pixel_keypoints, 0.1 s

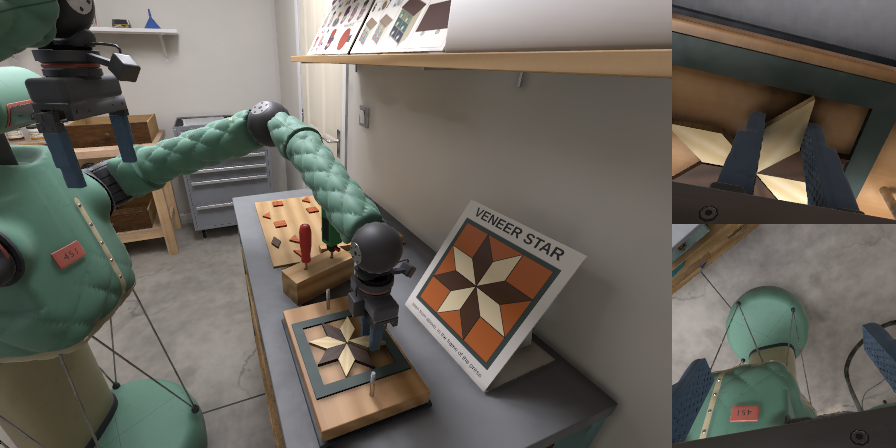R -344 -87 483, -1 89 45, -2 45 -89, 110. L 68 226 648, 0 89 45, 35 43 -84, 28. Camera 553, 0 -89 -45

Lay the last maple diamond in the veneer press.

R241280500295394500237433500 L536596499535674517530662482
